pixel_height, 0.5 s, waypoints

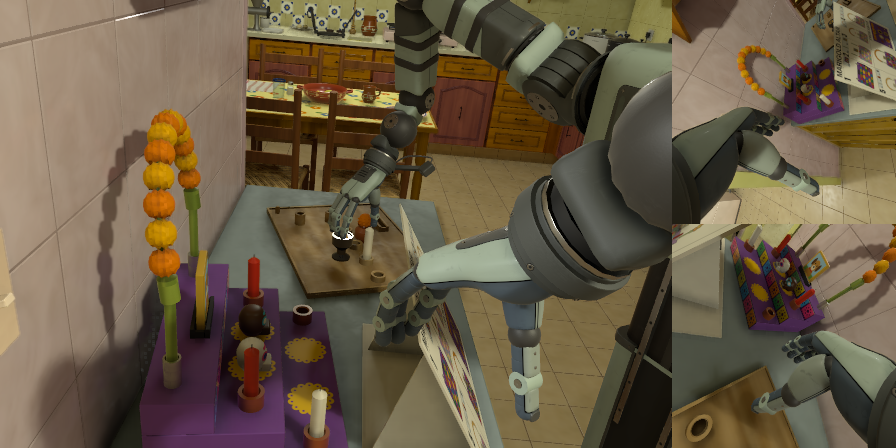R 80 464 1012, 0 100 -1, -73 -1 -68, 75, tips 12 -5 104, 18 83 105, 3 83 105, -11 83 103. L 103 236 314, 0 100 0, 65 0 -76, 81, tips 13 10 103, 18 -89 104, 3 -89 105, -11 -90 102. Base. Camera 614, 3 41 91, 100 -8 0

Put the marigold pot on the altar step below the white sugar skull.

R364204118500550500499t500501500i500500500m500500500r500500500 L461360377 B500500500
